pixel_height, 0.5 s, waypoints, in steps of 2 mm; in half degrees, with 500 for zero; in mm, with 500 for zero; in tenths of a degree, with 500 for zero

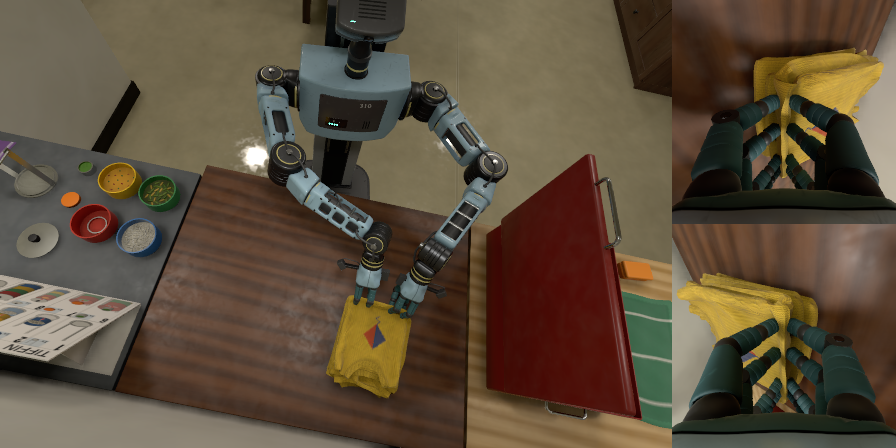R 174 937 150, -4 82 -57, 22 57 79, 4, tips 19 -11 131, 19 9 131, -19 9 131, -19 -11 131. L 275 937 122, -25 82 -52, -22 -57 -79, 6, tips 19 11 131, 19 -11 130, -19 -10 131, -19 10 131. Base. Camera 1783, 9 92 38, 99 -10 0

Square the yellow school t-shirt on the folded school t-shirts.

R362297425500500501546t500478500i500524500m500524500r500478500 L397308425500500500545t500522501i500477501m500477500r500524500
